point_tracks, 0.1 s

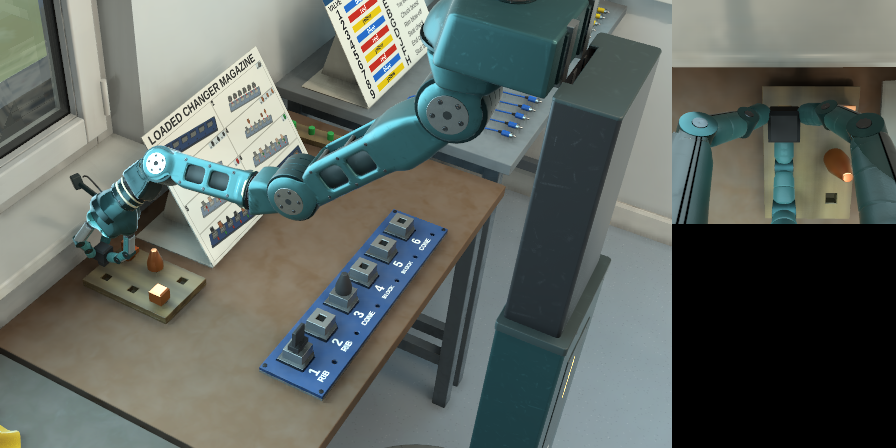R -442 48 1766, -36 60 71, 82 -16 55, 27, tips 0 -22 152, 20 11 152, -17 10 151. Base. Camera 1264, 5 -77 -63
0: (114.2, 209.6, 1.681)
1: (90.5, 250.5, 1.754)
2: (114.0, 246.1, 1.779)
3: (0.000, -0.022, 0.152)
4: (0.020, 0.011, 0.152)
5: (-0.017, 0.010, 0.151)
base: (0.000, 0.000, 0.000)

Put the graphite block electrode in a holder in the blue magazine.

0: (112.7, 197.8, 1.664)
1: (92.7, 238.9, 1.741)
2: (108.8, 236.0, 1.758)
3: (0.000, -0.010, 0.146)
4: (0.005, 0.000, 0.144)
5: (-0.004, 0.002, 0.145)
